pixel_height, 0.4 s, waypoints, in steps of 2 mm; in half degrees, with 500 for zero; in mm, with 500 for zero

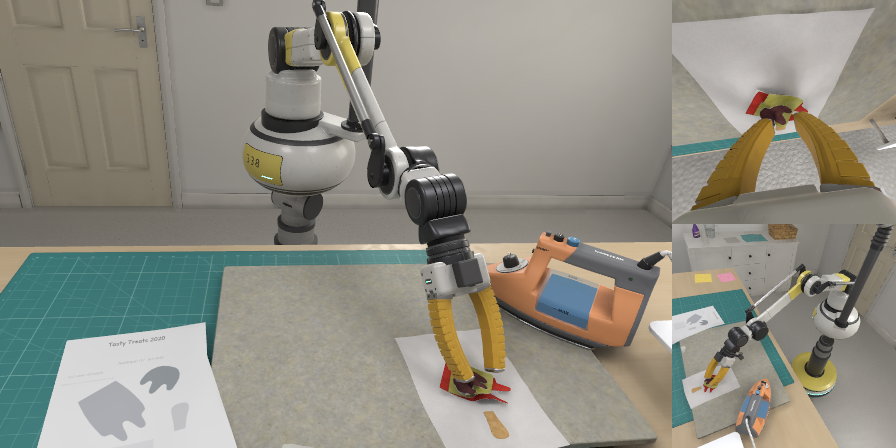R 241 527 534, 27 76 -59, 93 -6 35, 32. Camera 1473, 3 48 87, 100 -6 0

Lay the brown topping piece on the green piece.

R479368477500500502499
